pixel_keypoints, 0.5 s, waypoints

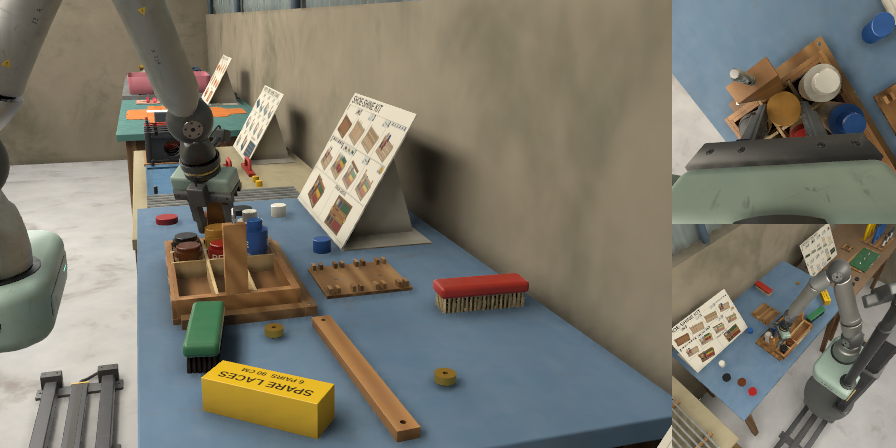R -220 5 1288, 10 79 60, 97 7 -24, 48. Base. Camera 441, 0 -96 -28

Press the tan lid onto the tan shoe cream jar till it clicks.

R367426501367505500396508502 B500500500
